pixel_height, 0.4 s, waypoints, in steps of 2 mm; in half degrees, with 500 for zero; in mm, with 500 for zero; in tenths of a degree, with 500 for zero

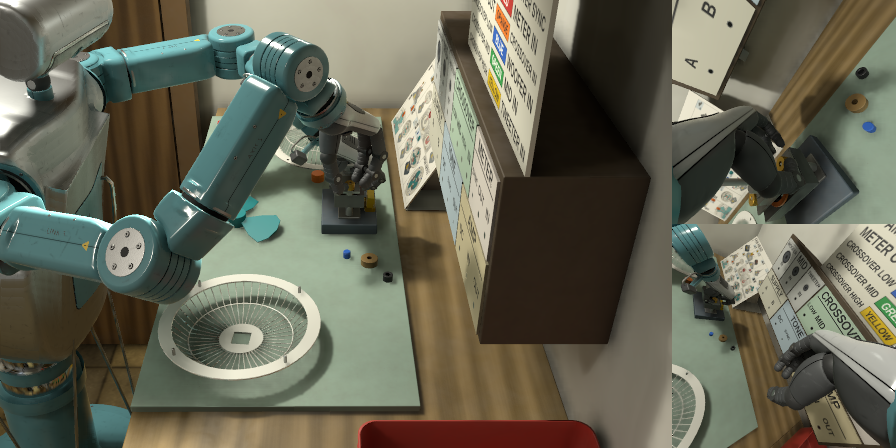R 24 534 932, 0 100 0, 78 0 62, 24, tips 15 28 124, 24 66 125, 6 66 126. L 44 770 1307, -1 97 24, -100 -1 -1, 13, tips 19 -27 107, 18 -65 108, 6 -44 75. Base. Camera 1671, 0 54 84, 100 -1 0

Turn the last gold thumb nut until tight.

R349179569500500500501t500500500i500500500m500500500 L348182450500500500499t498499500i500499500m500500500 B500500500
